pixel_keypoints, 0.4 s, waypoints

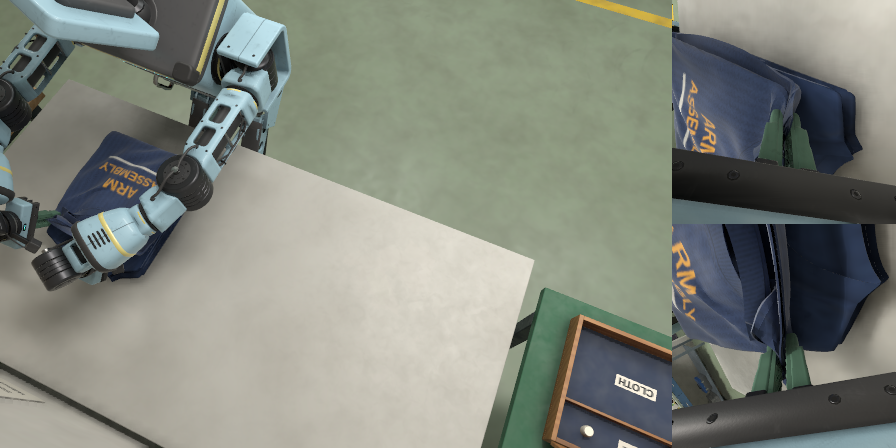R -717 -18 1206, 24 -16 96, -32 92 23, 7. L -520 61 1169, 24 -15 96, -33 92 22, 5. Base. Camera 1980, 0 -41 -91

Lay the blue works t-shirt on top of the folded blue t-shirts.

R177498499221470496217504503 L254551499287545501291525499 B500500500
